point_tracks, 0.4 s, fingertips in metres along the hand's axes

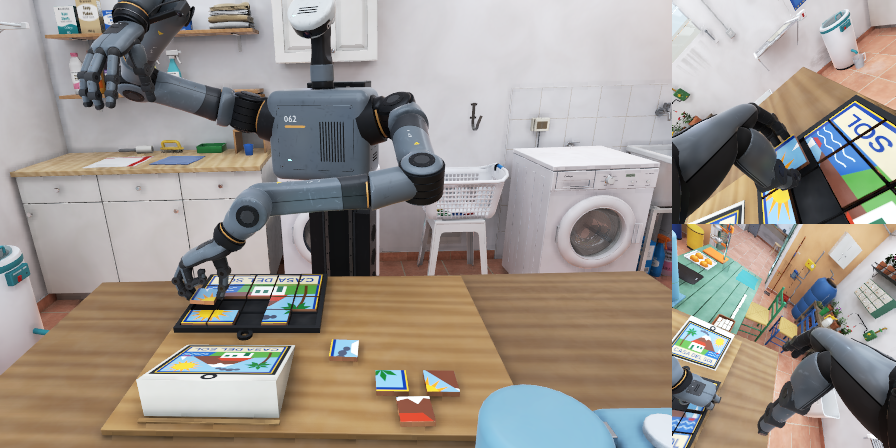R -378 -231 807, 3 94 34, -30 33 -90, 96, tips 17 -13 122, 29 106 123, 6 107 125, -18 107 121. L -278 143 934, -6 94 34, 100 7 -2, 46, tips 16 -14 123, 26 -76 125, 6 -76 124, -13 -42 57. Base. Camera 497, -3 -94 -34
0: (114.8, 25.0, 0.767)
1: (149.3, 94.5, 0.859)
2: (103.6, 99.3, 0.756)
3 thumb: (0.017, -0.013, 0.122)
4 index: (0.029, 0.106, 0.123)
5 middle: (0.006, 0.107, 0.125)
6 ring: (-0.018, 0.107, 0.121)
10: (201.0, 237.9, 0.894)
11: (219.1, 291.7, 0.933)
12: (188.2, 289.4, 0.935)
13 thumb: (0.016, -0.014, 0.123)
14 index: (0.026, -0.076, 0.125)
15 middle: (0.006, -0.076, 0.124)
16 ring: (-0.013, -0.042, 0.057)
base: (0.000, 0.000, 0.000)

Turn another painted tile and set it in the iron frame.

0: (114.8, 25.1, 0.767)
1: (149.3, 94.5, 0.860)
2: (103.7, 99.3, 0.756)
4 index: (0.029, 0.106, 0.124)
10: (200.7, 238.2, 0.897)
11: (215.2, 291.6, 0.937)
12: (191.4, 289.6, 0.939)
13 thumb: (0.017, -0.021, 0.123)
14 index: (0.026, -0.072, 0.124)
15 middle: (0.006, -0.072, 0.124)
16 ring: (-0.013, -0.041, 0.057)
